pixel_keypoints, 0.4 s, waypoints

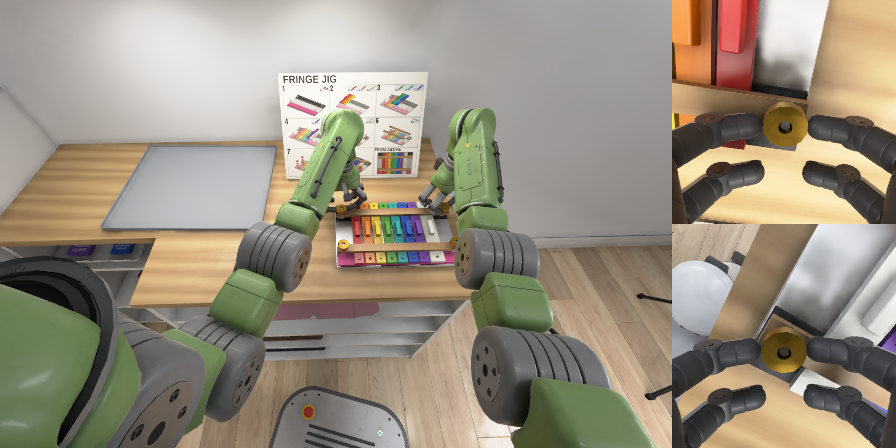R 289 -53 809, 0 59 81, -83 45 -33, 28, tips 18 -22 130, 18 22 130, -18 21 130, -18 -21 130. L 13 -50 805, 0 59 80, -99 13 -10, 28, tips 18 22 130, 18 -22 131, -18 -21 130, -18 21 131. Base. Camera 659, 0 -59 -81

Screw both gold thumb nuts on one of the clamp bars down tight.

R612431487597467497600487481t500499500i500500500m500500500r500500500 L498429492496484482502469503t500500500i500500500m500500499r500500500 B500500500
